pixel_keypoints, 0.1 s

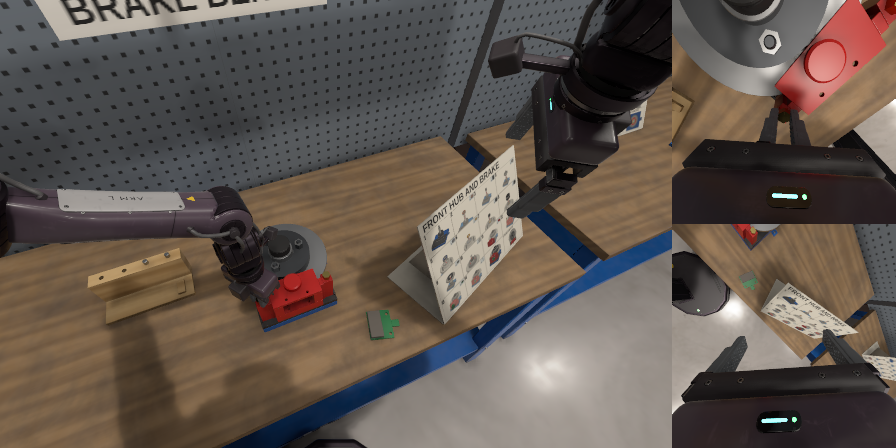R 234 -72 404, 0 38 92, 19 -91 38, 110. L -175 170 717, 0 64 77, 86 39 -32, 16. Base. Head 0 50. Camera 788, 0 -64 -77

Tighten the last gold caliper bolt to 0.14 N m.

R747311502 L412568501425614501421604500 B500500500
